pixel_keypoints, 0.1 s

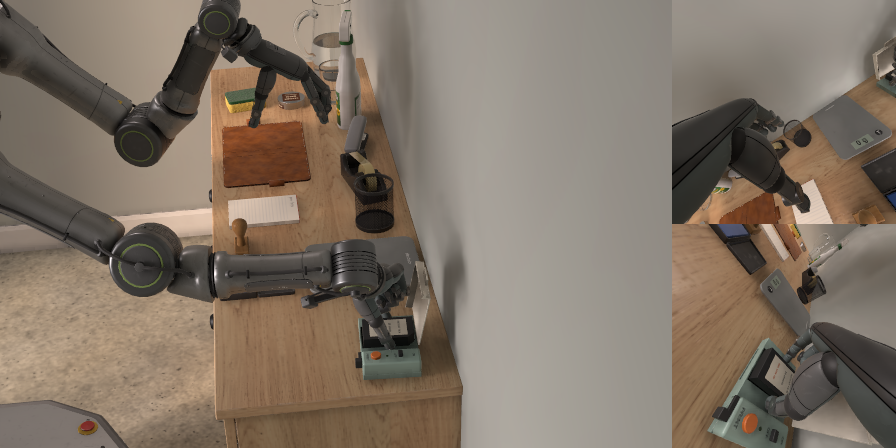R 90 182 1974, 38 78 51, -3 -54 84, 42, tips 19 15 148, 18 97 149, 8 52 78, -12 50 68, -26 48 62. L -92 -206 2175, 4 85 53, -99 9 -6, 114, tips 18 13 147, 25 -124 148, 5 -124 149, -15 -125 145, -33 -123 122. Camera 1244, -4 -85 -53

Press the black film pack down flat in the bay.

R525576500551669499549634501t500499500i500500500m500499508r500497507l501498506 L448256500418345500486337500
